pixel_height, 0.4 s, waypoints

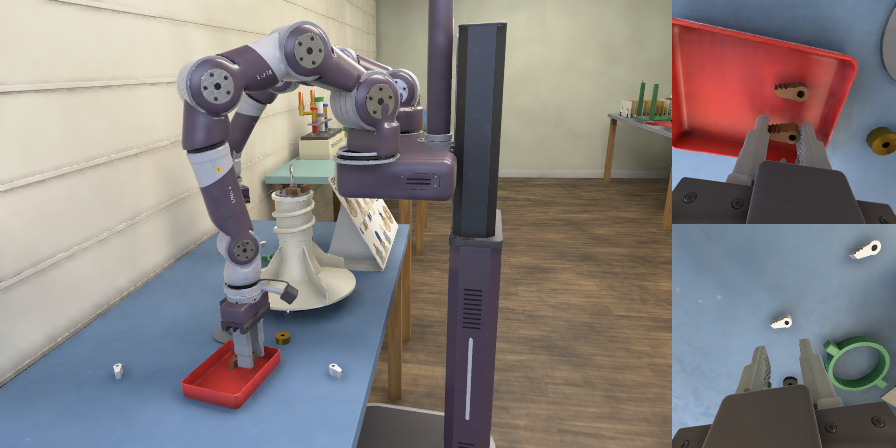R -319 439 1438, -1 100 0, 84 1 54, 32. L -181 513 845, 1 100 1, 36 -1 93, 31. Base. Camera 548, -1 29 96, 100 4 0

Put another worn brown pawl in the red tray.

R234227109 L250361021500500500490 B500500500
